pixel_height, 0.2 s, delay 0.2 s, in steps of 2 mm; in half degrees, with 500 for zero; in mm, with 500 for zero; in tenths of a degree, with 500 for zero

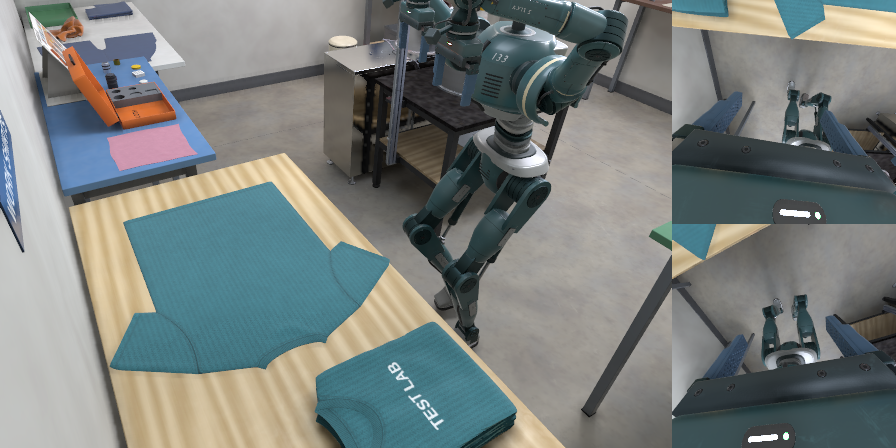R 228 473 1422, 0 100 0, -36 0 93, 110. L 273 447 1083, 0 100 0, -36 0 93, 110. Base. Camera 1751, 1 61 79, 100 -2 0

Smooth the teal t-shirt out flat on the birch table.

R411050639500500500500 L450089652500500500500 B594454558
